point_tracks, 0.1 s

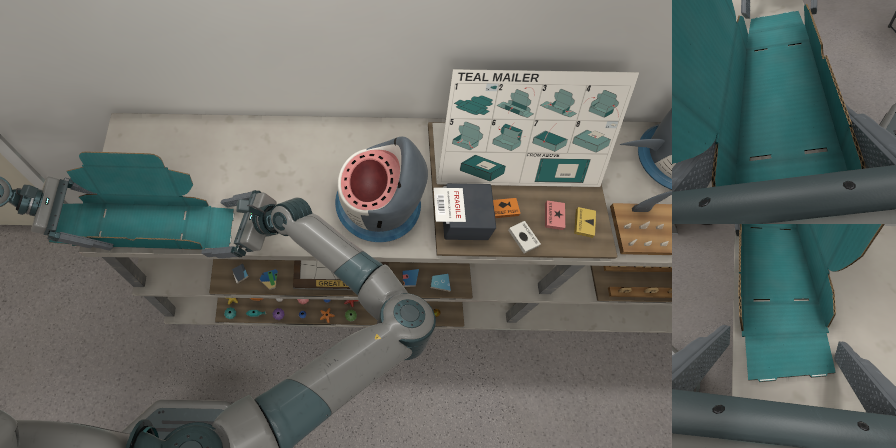R -290 9 1321, -76 10 65, 24 -88 41, 128. L -556 -6 1336, 82 26 51, -2 91 -42, 120. Base. Camera 1230, 0 -42 -91
0: (248.8, 221.8, 1.243)
1: (206.7, 253.7, 1.290)
2: (226.8, 200.6, 1.351)
10: (59.1, 207.7, 1.274)
11: (105.7, 246.9, 1.307)
12: (116.8, 195.8, 1.365)
base: (0.000, 0.000, 0.000)

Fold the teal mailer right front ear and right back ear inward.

0: (240.5, 219.7, 1.248)
1: (199.0, 251.9, 1.294)
2: (218.8, 199.0, 1.356)
10: (59.5, 207.6, 1.275)
11: (106.3, 245.0, 1.309)
12: (116.8, 197.8, 1.364)
